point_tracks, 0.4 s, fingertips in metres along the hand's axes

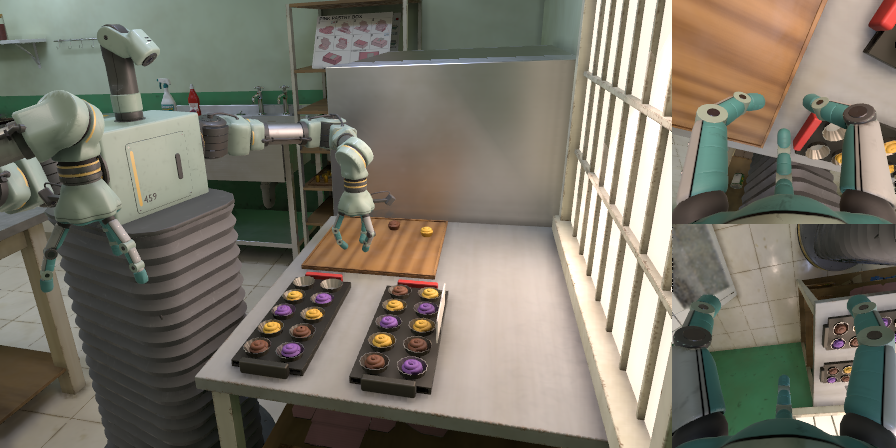R -381 72 837, 5 93 36, 81 -25 53, 142, tips 0 -82 147, 71 41 147, -71 41 147. L 57 51 1371, 5 93 35, 57 26 -77, 50, tips 0 33 146, 29 -16 147, -28 -16 146. Base. Camera 623, -5 -93 -35
0: (85.3, 197.3, 0.794)
1: (46.5, 282.6, 0.794)
2: (151.3, 253.5, 0.880)
3 thumb: (0.000, -0.082, 0.147)
4 index: (0.071, 0.041, 0.147)
5 middle: (-0.071, 0.041, 0.147)
10: (354.9, 199.5, 1.328)
11: (364.6, 246.1, 1.343)
12: (348.7, 238.4, 1.398)
13 thumb: (0.000, 0.033, 0.146)
14 index: (0.029, -0.016, 0.147)
15 middle: (-0.028, -0.016, 0.146)
base: (0.000, 0.000, 0.000)

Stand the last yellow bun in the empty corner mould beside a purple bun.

0: (85.5, 197.3, 0.794)
1: (46.6, 282.5, 0.794)
2: (151.4, 253.5, 0.880)
10: (383.8, 188.6, 1.404)
11: (392.7, 232.8, 1.420)
12: (376.7, 226.0, 1.473)
14 index: (0.029, -0.017, 0.146)
15 middle: (-0.028, -0.017, 0.146)
